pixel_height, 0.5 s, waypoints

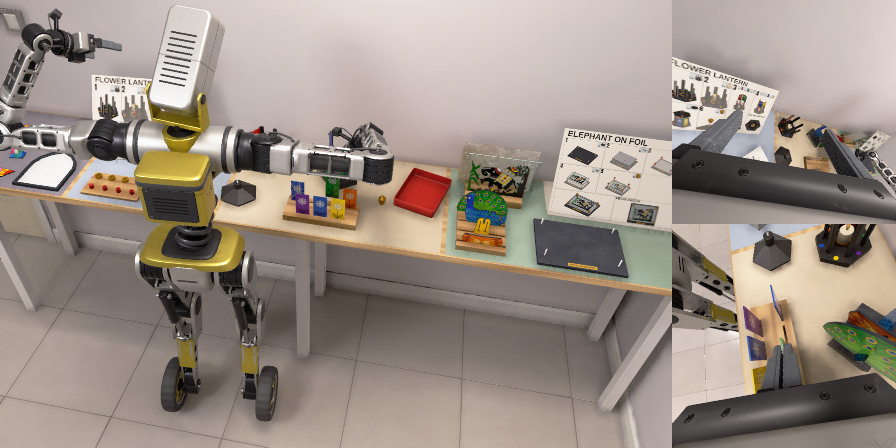R 27 1217 1525, -54 83 10, 18 0 98, 2. L -657 847 1613, 51 51 69, 85 -40 -34, 110. Base. Camera 1376, 2 69 73, 100 -3 0

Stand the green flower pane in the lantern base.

R318139250501502500498 L103050529 B500500500
